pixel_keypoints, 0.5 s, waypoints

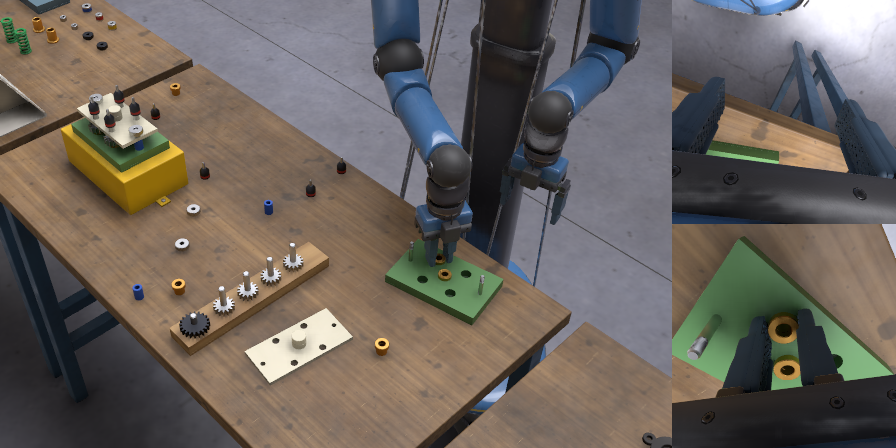R 199 61 1664, 0 73 68, 96 -19 20, 25. L 378 -35 1677, 0 73 68, 84 37 -40, 94. Base. Camera 1215, 0 -73 -68

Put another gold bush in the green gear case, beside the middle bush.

R607476499598548500606542498 L702400500 B500500500
